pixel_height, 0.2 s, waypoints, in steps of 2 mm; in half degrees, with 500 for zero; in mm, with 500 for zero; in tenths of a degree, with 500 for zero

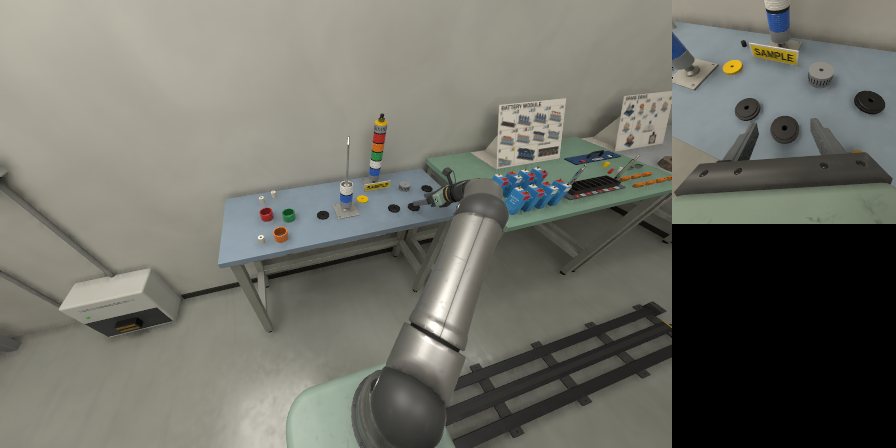R 371 594 774, -51 64 58, 76 1 65, 74. Base. Camera 1396, 0 69 72, 100 0 0

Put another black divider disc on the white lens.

R418201393
